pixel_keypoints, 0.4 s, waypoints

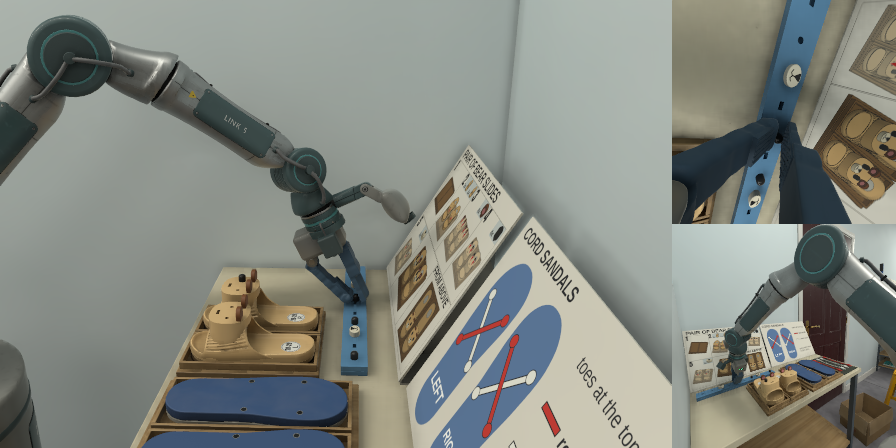R 41 124 1098, 42 86 30, 91 -38 -17, 9. Base. Camera 517, 0 -94 -34

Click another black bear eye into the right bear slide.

R482462463506554470518545473 B500500500
